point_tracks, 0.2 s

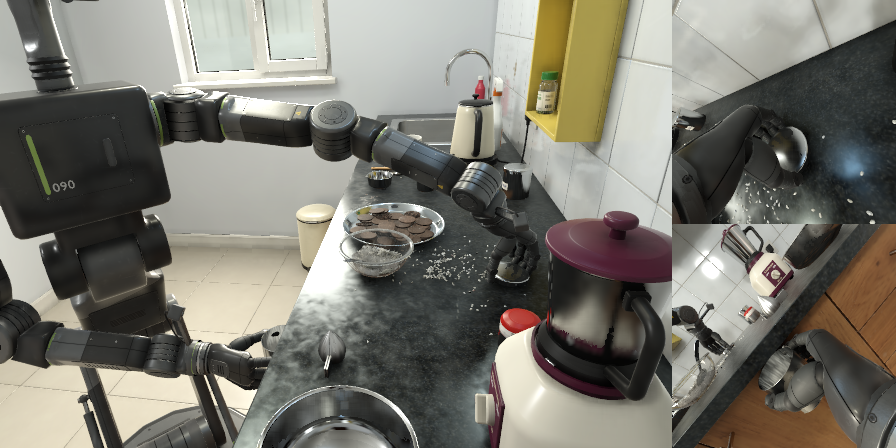R -103 234 832, 84 -20 50, 54 32 -78, 68, tips 16 6 125, 20 88 126, 4 89 126, -12 90 122, -28 89 109. L 356 99 879, 0 89 45, -94 15 -30, 72, tips 15 -2 125, 21 -88 125, 4 -89 125, -13 -81 121, -28 -84 109. Camera 1410, -6 -90 -42
0: (221.3, 366.4, 0.771)
1: (272.0, 331.9, 0.866)
2: (292.3, 356.6, 0.797)
3: (0.016, 0.006, 0.125)
4: (0.020, 0.088, 0.126)
5: (0.004, 0.089, 0.126)
6: (-0.012, 0.090, 0.122)
7: (-0.028, 0.089, 0.109)
10: (520.4, 218.5, 0.825)
11: (490.5, 275.4, 0.865)
12: (527.3, 267.0, 0.893)
13: (0.015, -0.002, 0.125)
14: (0.021, -0.088, 0.125)
15: (0.004, -0.089, 0.125)
16: (-0.013, -0.081, 0.121)
17: (-0.028, -0.084, 0.109)

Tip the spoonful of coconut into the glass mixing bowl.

0: (221.3, 366.4, 0.771)
1: (273.5, 333.8, 0.860)
2: (290.5, 354.5, 0.803)
3: (0.017, 0.027, 0.124)
4: (0.021, 0.077, 0.126)
5: (0.005, 0.082, 0.124)
6: (-0.012, 0.086, 0.122)
7: (-0.028, 0.090, 0.109)
10: (519.7, 218.9, 0.826)
11: (492.9, 275.1, 0.868)
12: (523.8, 268.0, 0.891)
13: (0.016, -0.034, 0.122)
14: (0.021, -0.071, 0.124)
15: (0.004, -0.080, 0.125)
16: (-0.013, -0.079, 0.121)
